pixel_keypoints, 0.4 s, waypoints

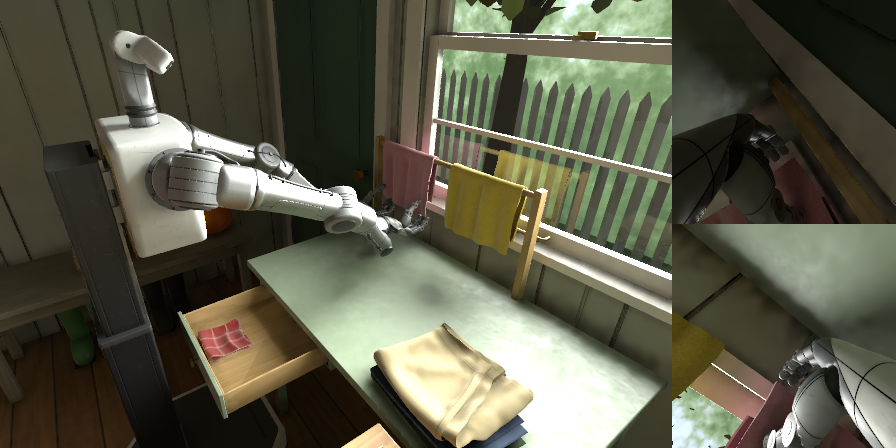R 314 -46 1488, 70 -67 24, 40 65 65, 69, tips 12 8 134, 25 94 136, 7 94 136, -11 94 131. L 203 -121 1645, 75 -64 17, -43 -66 -61, 69, tips 12 -9 134, 25 -93 135, 7 -94 135, -12 -94 131. Base. Camera 1598, -2 -89 -46

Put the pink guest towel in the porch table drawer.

R562512499582468502587489497t501504500i500495500m499494500r500495500 L527480499546443502552463497t501495500i500506500m500506500r500506500 B501500500
